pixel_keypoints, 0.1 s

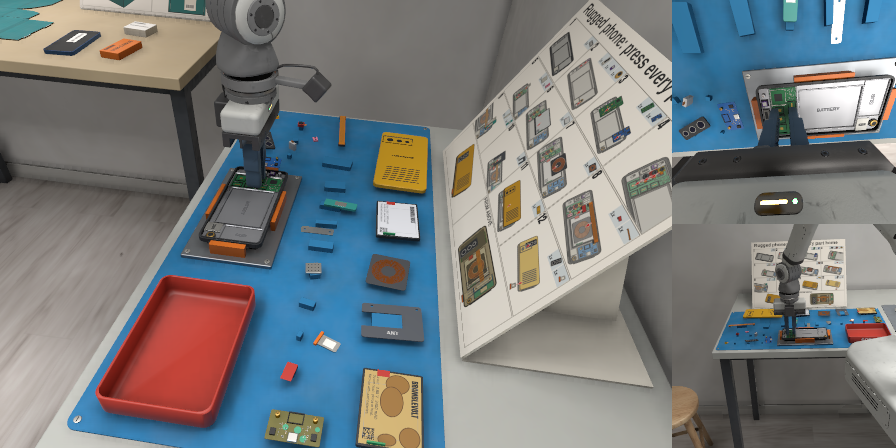R -114 -71 664, -6 77 64, -13 63 -77, 12. Camera 407, 5 -77 -64

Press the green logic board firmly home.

R415305500423415499417433499
